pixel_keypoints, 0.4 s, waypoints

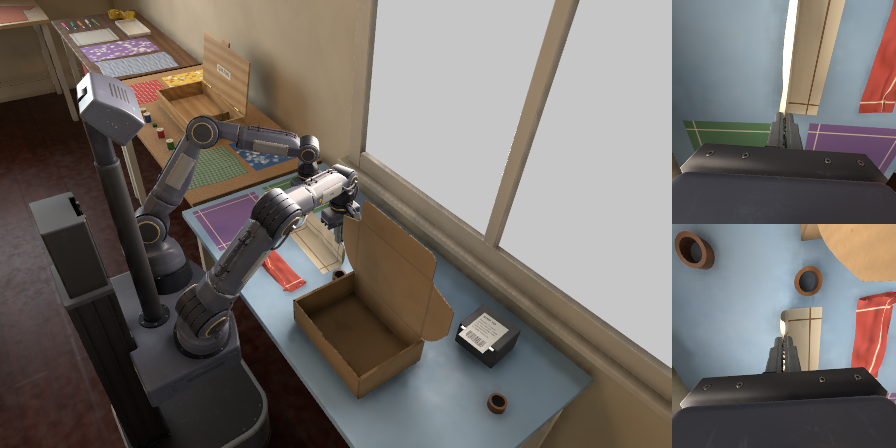R 10 45 1500, -3 77 63, -84 33 -44, 2. L -92 -57 1619, -3 78 63, -83 33 -44, 2. Base. Camera 1070, 3 -78 -63

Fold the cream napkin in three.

R502478503506521505497527503 L471434502467480502476475505 B500500500
